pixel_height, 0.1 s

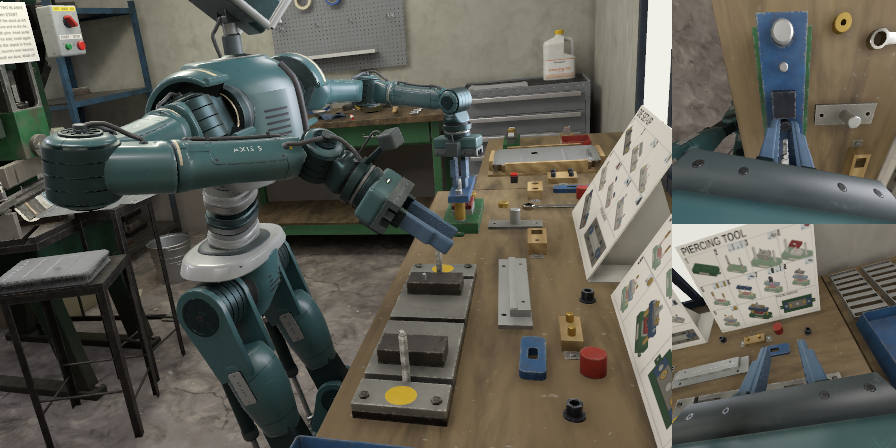R 117 279 753, 77 59 -23, -29 1 -96, 38. L 273 394 1445, 1 100 -1, 85 -1 -53, 12. Base. Camera 502, -4 31 95, 99 12 0

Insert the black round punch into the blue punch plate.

R444236223 L459183107500500500513 B500500500
